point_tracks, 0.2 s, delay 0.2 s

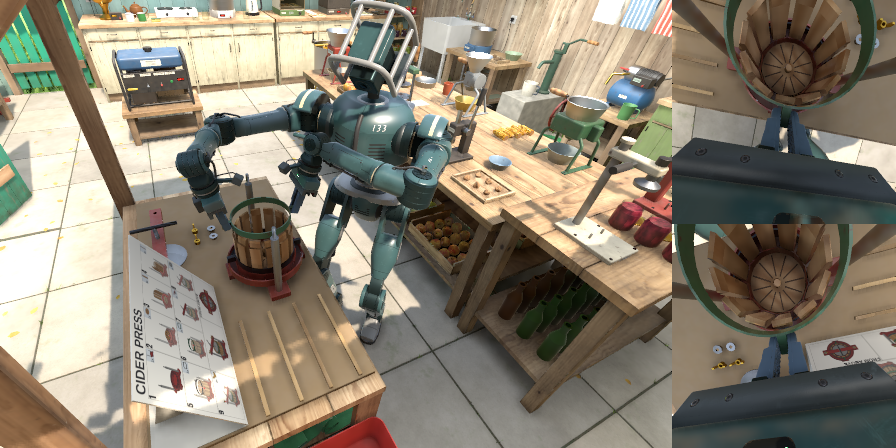R -312 0 978, 16 70 69, 42 58 -69, 12. L -126 -50 1048, -35 81 47, -42 -58 69, 12. Base. Camera 846, 5 -77 -64
0: (207.1, 190.5, 0.894)
1: (223.6, 219.9, 0.988)
2: (225.8, 226.5, 0.967)
10: (306.0, 171.5, 0.992)
11: (291.7, 203.6, 1.059)
12: (295.3, 209.3, 1.037)
base: (0.000, 0.000, 0.000)

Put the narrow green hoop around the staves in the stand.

0: (207.0, 190.7, 0.896)
1: (223.7, 221.4, 0.986)
2: (225.2, 225.6, 0.971)
10: (306.1, 172.0, 0.992)
11: (292.7, 204.9, 1.056)
12: (295.0, 208.6, 1.042)
